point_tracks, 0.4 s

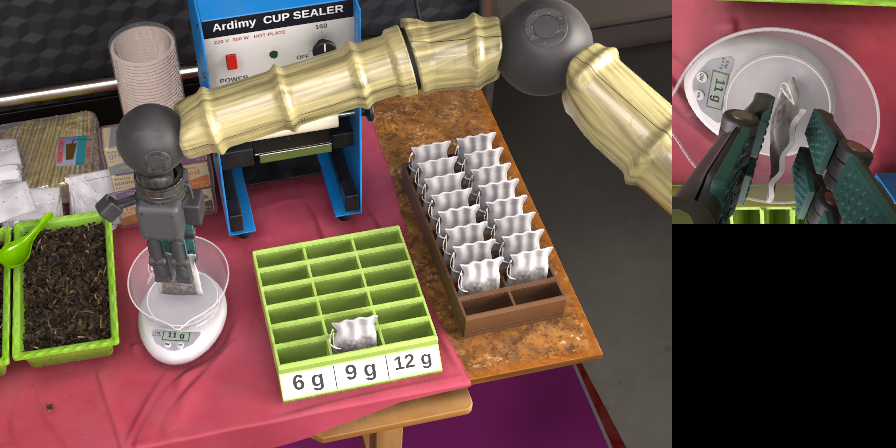R -219 51 1528, 2 66 75, 8 -75 66, 26. Base. Camera 1274, -2 -67 -74
0: (163.2, 200.4, 1.439)
1: (171.6, 273.3, 1.513)
2: (177.5, 247.3, 1.544)
base: (0.000, 0.000, 0.000)

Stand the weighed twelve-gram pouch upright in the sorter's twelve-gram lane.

0: (164.2, 199.5, 1.438)
1: (172.5, 272.5, 1.513)
2: (178.4, 246.4, 1.543)
